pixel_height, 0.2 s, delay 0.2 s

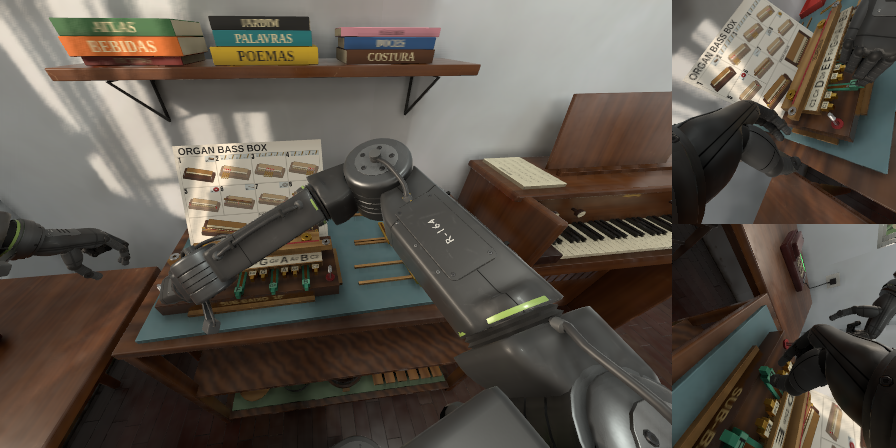R -300 430 272, -7 87 50, -99 0 -14, 7, tips 13 26 104, 13 53 105, 6 37 57, -8 34 52, -18 33 46. L -466 368 297, 0 100 0, -49 0 -87, 32, tips 12 -17 104, 20 -62 105, 5 -61 105, -8 -34 55, -18 -32 50. Base. Head -24 40. Camera 519, 0 64 76, 100 0 0

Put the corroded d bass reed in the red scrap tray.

R190287118500500500502t500499500i500501500m500500502r500500502l500500503 L109266152500500500499t500500500m500501500r500500500l501500500 B500500500 E501500
